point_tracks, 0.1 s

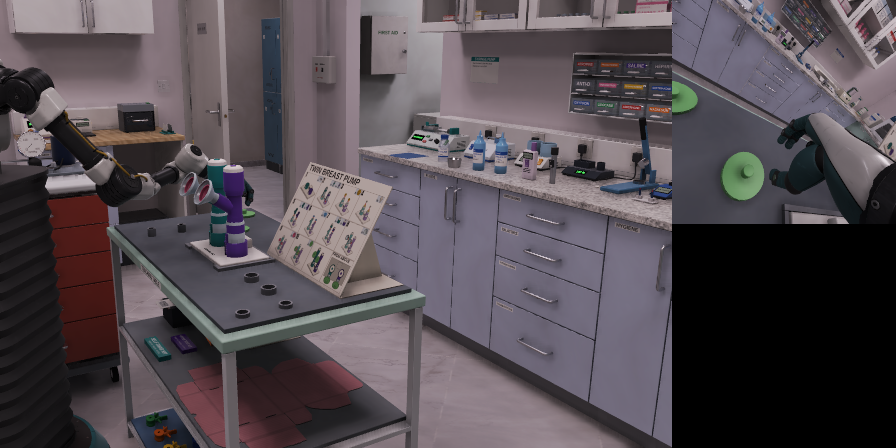R -320 -65 2215, 25 92 29, 92 -32 21, 40, tips 15 19 124, 24 74 125, 6 74 125, -10 40 66, -21 39 59. Base. Camera 613, 0 -97 -26
0: (227.2, 168.7, 2.180)
1: (229.2, 206.0, 2.209)
2: (246.6, 200.4, 2.222)
3: (0.015, 0.019, 0.124)
4: (0.024, 0.074, 0.125)
5: (0.006, 0.074, 0.125)
6: (-0.010, 0.040, 0.066)
7: (-0.021, 0.039, 0.059)
base: (0.000, 0.000, 0.000)

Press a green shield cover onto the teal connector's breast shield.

0: (231.2, 173.4, 2.195)
1: (228.3, 210.4, 2.221)
2: (246.2, 207.0, 2.235)
5: (0.006, 0.075, 0.125)
7: (-0.021, 0.039, 0.060)
